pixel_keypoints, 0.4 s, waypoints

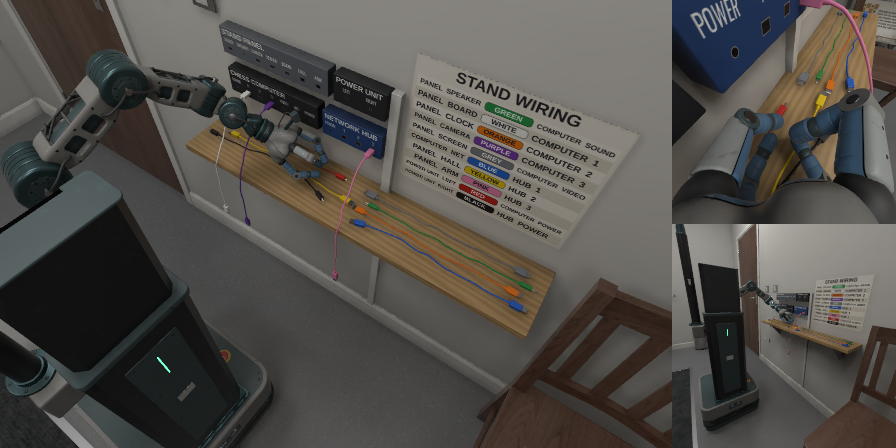R -43 -162 1218, 82 45 36, -50 86 8, 20, tips 0 -13 158, 21 0 124, 0 26 157, -26 0 158. Base. Camera 1693, 0 -61 -80

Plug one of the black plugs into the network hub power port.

R463386510506403505499427506t500500500i500500500m500501501r499500501 B500500500
